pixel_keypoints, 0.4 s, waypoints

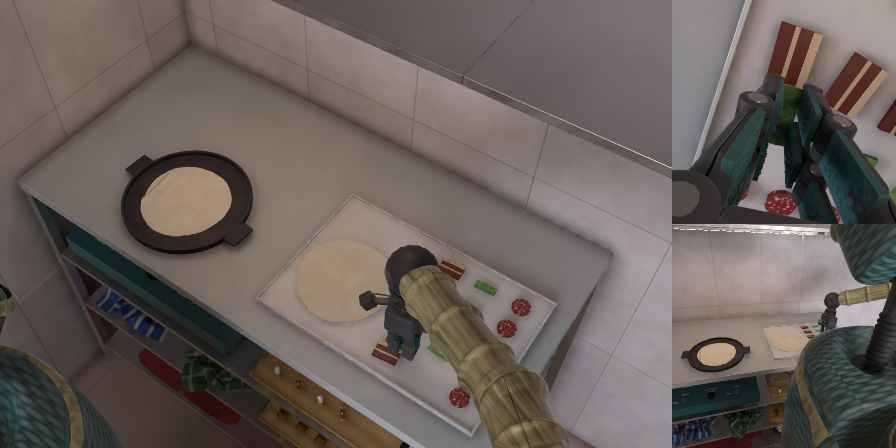R 125 221 1446, 1 62 78, 47 -69 55, 13. Camera 1340, -1 -62 -78

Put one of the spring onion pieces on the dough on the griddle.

R509553544506616542512600540
